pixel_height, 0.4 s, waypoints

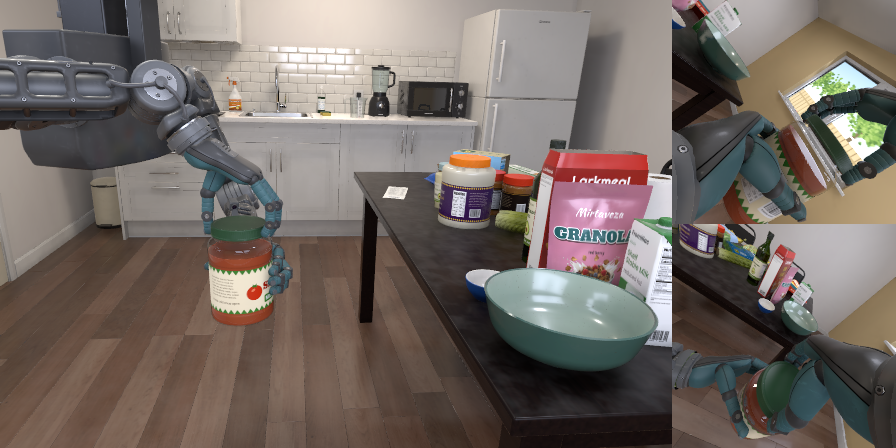R -144 220 682, 1 100 -1, 100 -1 2, 77, tips 11 2 124, 23 94 125, 5 95 125, -12 91 122. L -140 291 679, -27 -6 -96, -96 -1 27, 93, tips 13 9 124, 20 -100 125, 4 -99 126, -13 -99 122. Base. Camera 423, 1 30 95, 100 -2 0

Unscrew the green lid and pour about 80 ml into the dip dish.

R235225203500421501485t505548491i498470498m500482498r501493500 L242267133500510500485t504453501i499521502m501522499r501512502 B500500500
